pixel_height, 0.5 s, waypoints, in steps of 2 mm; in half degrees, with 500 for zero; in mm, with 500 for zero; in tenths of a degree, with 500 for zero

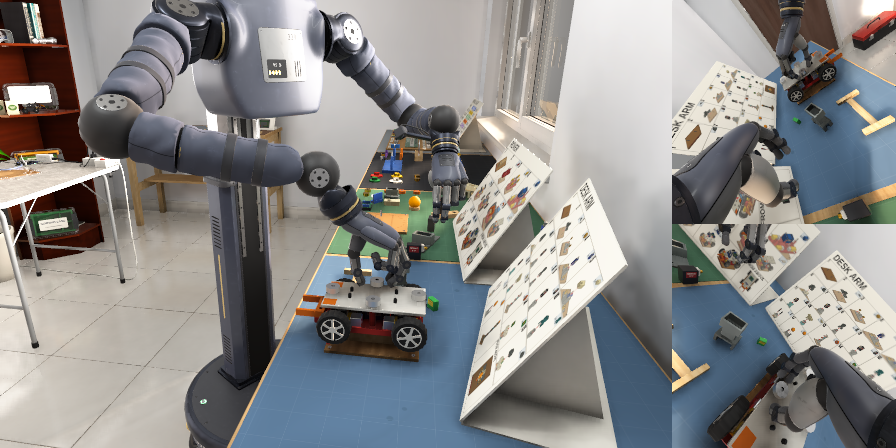R 70 361 739, -1 100 0, 100 1 10, 37, tips 14 21 124, 23 73 125, 6 73 125, -10 40 66, -21 39 59. L 231 321 988, 0 100 0, 7 0 100, 37, tips 14 -20 125, 23 -73 125, 7 -73 125, -10 -40 66, -21 -39 59. Base. Camera 1216, 0 33 94, 100 0 0

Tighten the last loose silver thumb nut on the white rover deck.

R376278428501412499501t500500500i500500500m500500500r500500500l500500500 L437212448500500500501t500500500r500500500l500500500 B500500500
